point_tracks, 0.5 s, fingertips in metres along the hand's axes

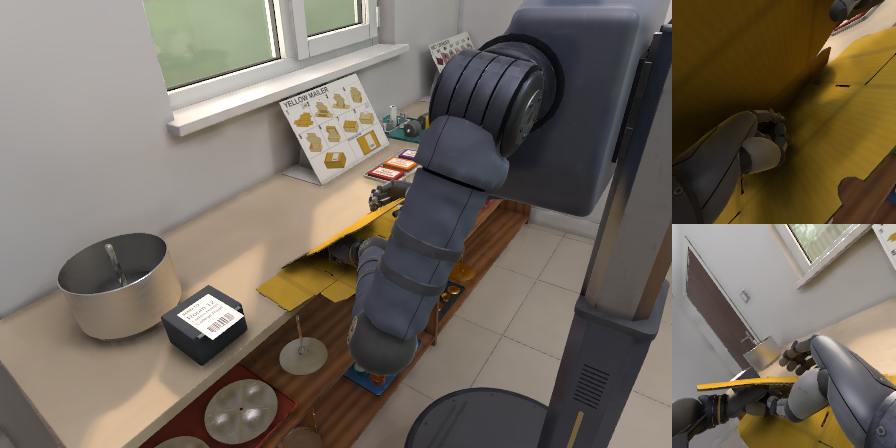R 127 -44 1109, -57 57 -59, -81 -49 31, 47, tips 15 16 124, 21 77 125, 4 78 125, -13 78 122, -28 80 110. L 32 105 1106, -9 63 78, 45 72 -53, 0, tips 33 -78 95, 29 -110 121, 5 -40 64, -10 -37 59, -22 -37 54. Base. Camera 1433, -8 -85 -52
0: (407.1, 181.6, 1.180)
1: (396.0, 212.1, 1.099)
2: (373.8, 199.6, 1.120)
3 thumb: (0.015, 0.016, 0.124)
4 index: (0.021, 0.077, 0.125)
5 middle: (0.004, 0.078, 0.125)
6 ring: (-0.013, 0.078, 0.122)
7 little: (-0.028, 0.080, 0.110)
10: (353.1, 235.8, 1.013)
11: (349.4, 267.4, 1.101)
12: (345.7, 261.3, 1.111)
13 thumb: (0.033, -0.078, 0.095)
14 index: (0.029, -0.110, 0.121)
15 middle: (0.005, -0.040, 0.064)
16 ring: (-0.010, -0.037, 0.059)
17 little: (-0.022, -0.037, 0.054)
base: (0.000, 0.000, 0.000)

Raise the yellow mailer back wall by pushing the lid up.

0: (394.8, 169.4, 1.196)
1: (381.6, 197.0, 1.113)
2: (360.0, 187.3, 1.143)
4 index: (0.021, 0.077, 0.126)
7 little: (-0.028, 0.077, 0.110)
10: (353.4, 239.7, 1.020)
11: (350.2, 272.5, 1.104)
12: (346.6, 266.6, 1.115)
13 thumb: (0.033, -0.077, 0.096)
14 index: (0.027, -0.088, 0.126)
15 middle: (0.006, -0.039, 0.064)
17 little: (-0.021, -0.038, 0.054)
